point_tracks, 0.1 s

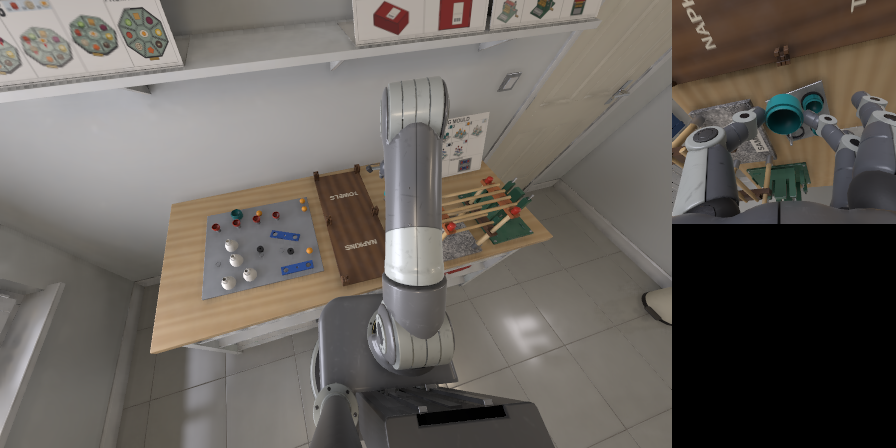R 238 -149 977, 14 54 83, 2 -84 55, 46, tips 0 -36 176, 30 94 176, 0 34 178, -30 95 176. Base. Head -5 57. Camera 921, 0 -54 -84
0: (391.6, 168.4, 0.877)
1: (390.6, 194.7, 0.959)
2: (388.8, 183.3, 0.995)
3: (0.000, -0.036, 0.176)
4: (0.030, 0.094, 0.176)
5: (0.000, 0.034, 0.178)
6: (-0.030, 0.095, 0.176)
base: (0.000, 0.000, 0.000)
head: (-0.081, 0.997)

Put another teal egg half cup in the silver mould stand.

0: (404.4, 166.4, 0.886)
1: (401.4, 191.6, 0.971)
2: (401.2, 182.8, 0.999)
3: (0.000, -0.027, 0.173)
4: (0.030, 0.095, 0.176)
5: (0.000, 0.018, 0.174)
head: (-0.080, 0.997)
